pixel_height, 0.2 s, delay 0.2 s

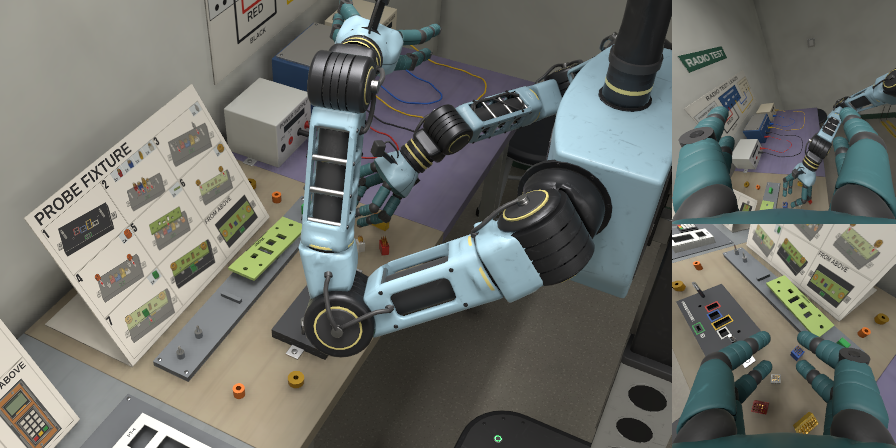R 30 980 1130, -75 61 -25, -37 -7 93, 27, tips 19 -21 131, 19 22 131, -19 22 131, -19 -22 131. L 67 560 1034, 28 18 94, 92 24 -32, 112, tips 19 66 131, 19 -66 131, -19 -66 131, -19 66 131. Base. Camera 1080, 0 67 74, 100 0 0

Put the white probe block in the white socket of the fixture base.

R356213092494503493499t500500500i500500500r500500500 L384024520500500500500 B500500500
